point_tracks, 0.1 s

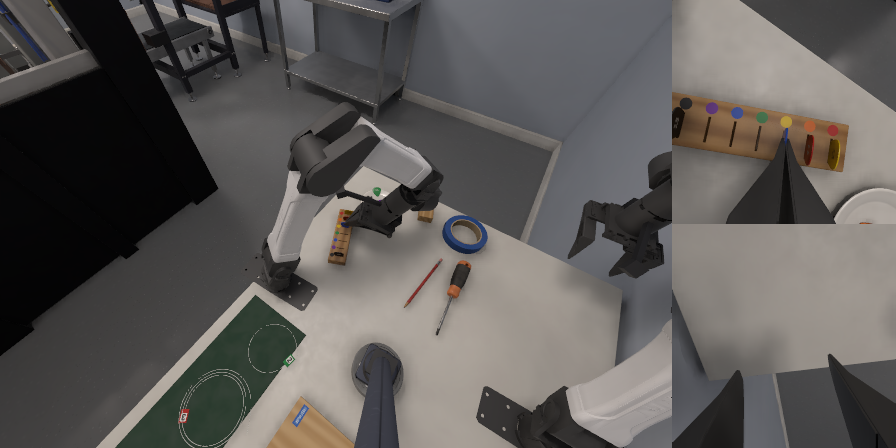R 541 83 562, 0 55 83, -85 -43 29, 75. L 32 -3 724, -48 42 77, 20 -80 56, 0. Camera 635, 0 -57 -82
0: (647.0, 232.2, 0.462)
1: (617.9, 273.2, 0.548)
2: (566.8, 251.7, 0.576)
10: (372.8, 200.2, 0.632)
11: (347.4, 218.8, 0.730)
12: (346.2, 224.8, 0.718)

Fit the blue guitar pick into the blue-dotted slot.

10: (373.5, 197.3, 0.623)
11: (347.8, 216.5, 0.721)
12: (346.5, 222.5, 0.710)
